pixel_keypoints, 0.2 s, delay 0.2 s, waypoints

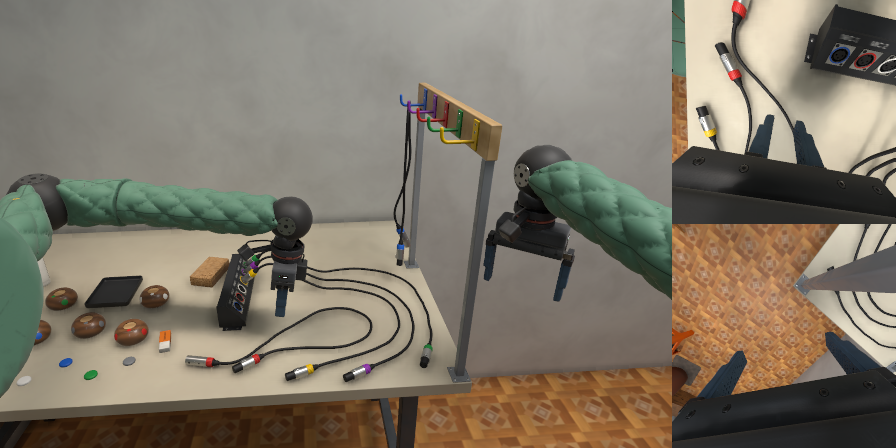R 336 106 801, 1 91 42, -82 -23 52, 110. L -119 178 965, -14 91 40, -2 -40 92, 28. Camera 644, -1 -90 -43

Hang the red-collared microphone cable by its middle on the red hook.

R695496500722602500648570500 L490532542490593542486610545
